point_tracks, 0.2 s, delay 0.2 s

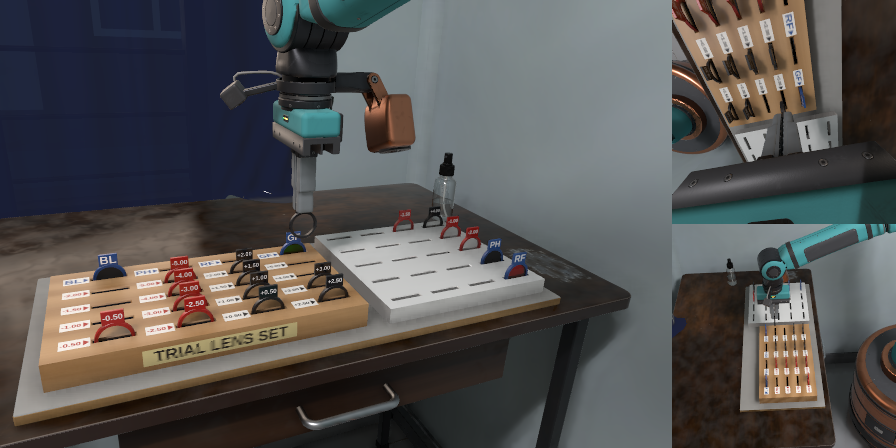R -42 -29 668, -4 94 35, -41 -34 85, 2. Camera 338, 4 -94 -35
0: (304.1, 105.6, 0.626)
1: (305.2, 203.2, 0.659)
2: (299.0, 198.0, 0.678)

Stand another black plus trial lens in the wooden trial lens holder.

0: (303.6, 140.5, 0.641)
1: (304.2, 233.9, 0.675)
2: (298.8, 228.5, 0.692)
